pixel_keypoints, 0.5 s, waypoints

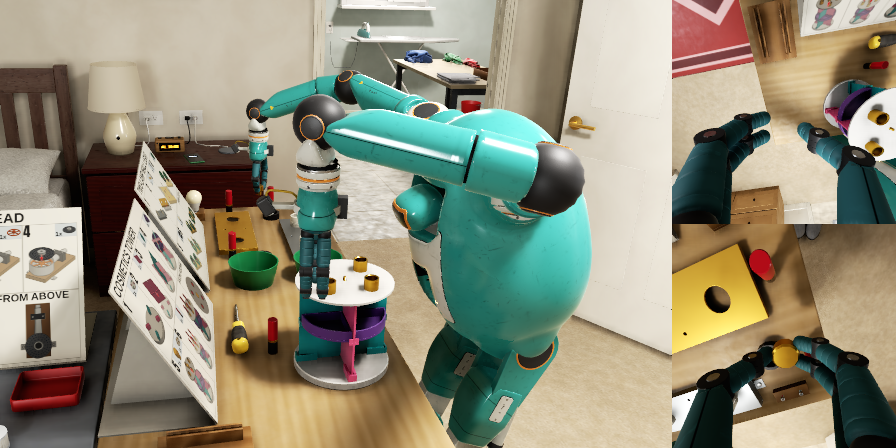R -240 -116 1997, -5 93 37, 9 -37 93, 20, tips 0 -19 145, 12 18 146, -12 18 147. L -30 83 939, -4 93 38, 1 -38 93, 29, tips 0 24 146, 12 -23 147, -12 -23 147. Base. Camera 1524, 3 -93 -37

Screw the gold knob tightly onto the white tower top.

R430386437431449441429445434t500528486i500479491m500476490 L481468500t500500500i500500500m500500500
